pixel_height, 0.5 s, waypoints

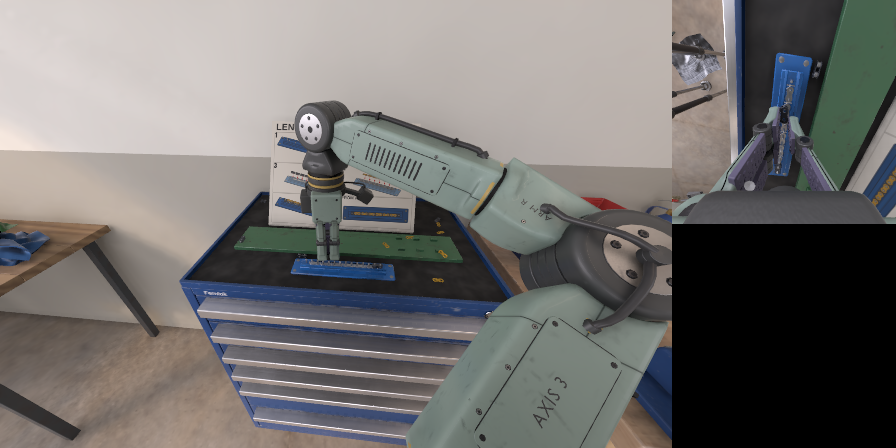R -16 303 375, 1 100 0, -4 0 100, 9. Base. Head 1 32. Camera 362, 0 54 84, 100 0 0

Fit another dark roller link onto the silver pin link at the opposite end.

R313250049501515501491
